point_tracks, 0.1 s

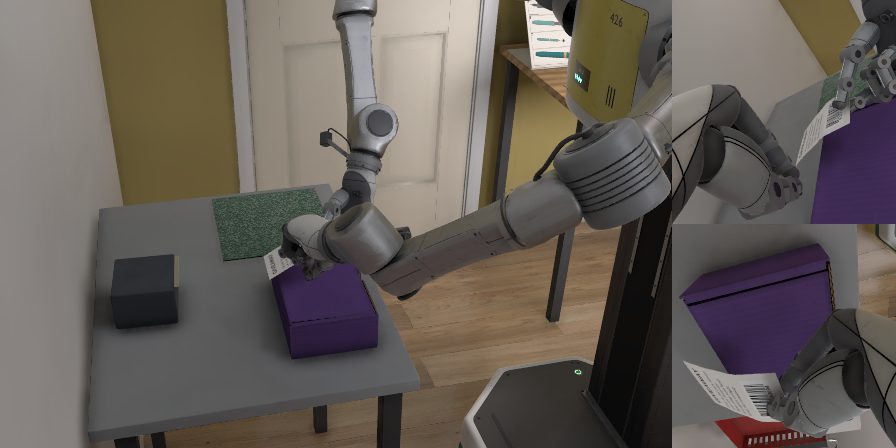R -25 28 1424, -56 60 -57, 29 79 54, 0, tips 18 44 134, 19 56 135, 7 48 68, -12 47 60. L -49 73 1311, -20 66 72, 57 68 -46, 0, tips 17 -40 133, 19 -53 135, 7 -48 74, -11 -45 66. Base. Camera 898, 0 -86 -52
0: (357.6, 199.3, 1.492)
1: (319.0, 234.6, 1.418)
2: (322.4, 243.4, 1.429)
3: (0.018, 0.044, 0.134)
4: (0.019, 0.056, 0.135)
5: (0.007, 0.048, 0.068)
6: (-0.012, 0.047, 0.060)
10: (318.3, 218.9, 1.225)
11: (308.1, 272.1, 1.307)
12: (301.4, 263.4, 1.316)
13: (0.017, -0.040, 0.133)
14: (0.019, -0.053, 0.135)
15: (0.007, -0.048, 0.074)
16: (-0.011, -0.045, 0.066)
base: (0.000, 0.000, 0.000)

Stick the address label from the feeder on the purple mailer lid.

0: (373.5, 200.4, 1.478)
1: (336.1, 237.9, 1.406)
2: (339.8, 246.5, 1.417)
3: (0.018, 0.053, 0.130)
4: (0.021, 0.045, 0.130)
10: (318.5, 218.5, 1.224)
11: (308.3, 271.8, 1.306)
12: (301.5, 263.1, 1.316)
13: (0.018, -0.045, 0.132)
14: (0.019, -0.055, 0.135)
16: (-0.011, -0.044, 0.065)
base: (0.000, 0.000, 0.001)
